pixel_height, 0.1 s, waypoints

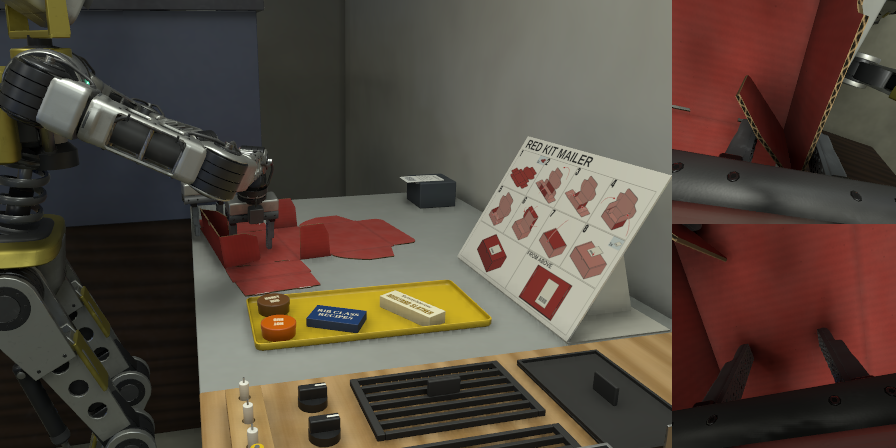R -196 448 1355, -8 98 20, 93 0 36, 71. L -312 438 1448, 0 100 0, -93 0 -36, 44. Base. Camera 465, 0 28 96, 100 1 0

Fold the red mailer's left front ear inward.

R251248007499500500499 L210232025500500500464 B500500500
